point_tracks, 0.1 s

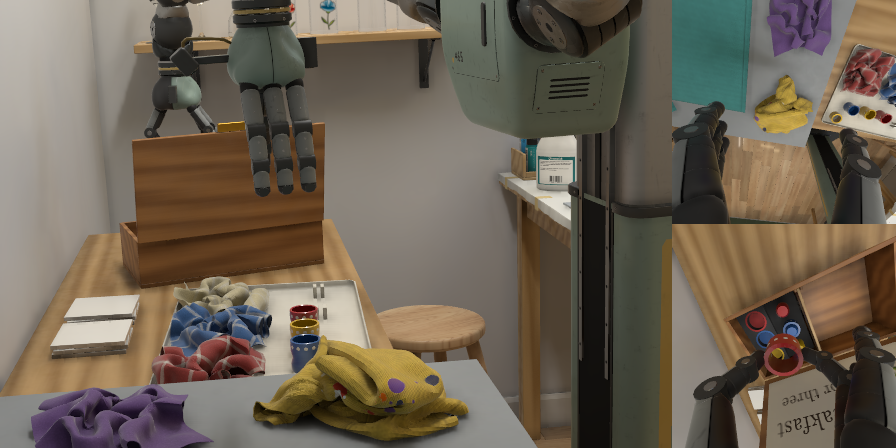R -295 -134 2021, 4 98 21, 100 -4 1, 37, tips 0 -29 144, 23 82 144, 0 26 146, -23 86 142. L -66 -59 1115, 6 97 22, -22 -20 95, 126, tips 0 76 145, 23 -74 147, 0 -74 147, -23 -74 147. Base. Camera 511, -5 -98 -22
0: (174.9, 88.7, 1.995)
1: (164.4, 152.9, 2.021)
2: (194.7, 151.6, 2.021)
3: (0.000, -0.029, 0.144)
4: (0.023, 0.082, 0.144)
5: (0.000, 0.026, 0.146)
6: (-0.023, 0.086, 0.142)
10: (263.6, 50.2, 1.089)
11: (261.0, 156.3, 1.185)
12: (284.0, 177.1, 1.045)
13: (0.000, 0.076, 0.145)
14: (0.023, -0.074, 0.147)
15: (0.000, -0.074, 0.147)
16: (-0.023, -0.074, 0.147)
base: (0.000, 0.000, 0.000)

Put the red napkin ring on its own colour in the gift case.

0: (176.8, 107.6, 2.022)
1: (170.0, 170.5, 2.048)
2: (192.2, 169.6, 2.048)
3: (0.000, -0.019, 0.142)
5: (0.000, 0.010, 0.142)
10: (263.3, 50.0, 1.089)
11: (260.7, 156.1, 1.185)
12: (283.6, 177.0, 1.045)
